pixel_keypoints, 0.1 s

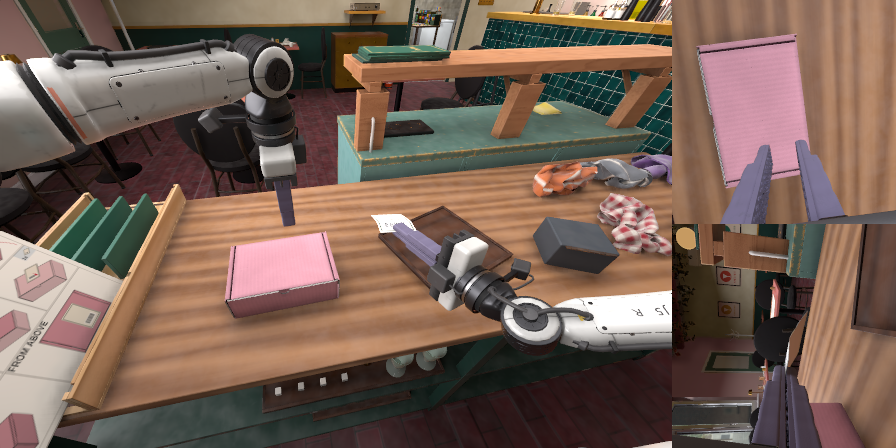R 135 14 526, -46 -47 75, 1 85 53, 0. L -97 -21 505, -2 67 74, -22 -73 65, 27. Base. Head -12 42. Camera 510, 0 -74 -67

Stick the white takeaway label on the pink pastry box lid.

R577567482535510480534522480 L442406499450471500452495499 B500500500
